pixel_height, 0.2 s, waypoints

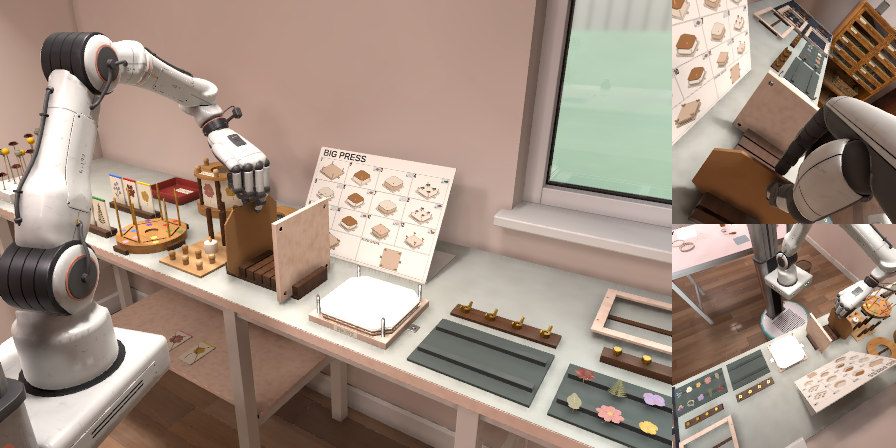R -223 472 1248, -1 100 -1, 81 0 -58, 3, tips 22 49 177, 22 84 178, 9 62 105, -14 57 94, -30 55 85. Base. Camera 664, -1 39 92, 100 2 0

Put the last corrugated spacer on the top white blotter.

R251202193500500500497t499505500i500495500m500500500r500500500l500500500
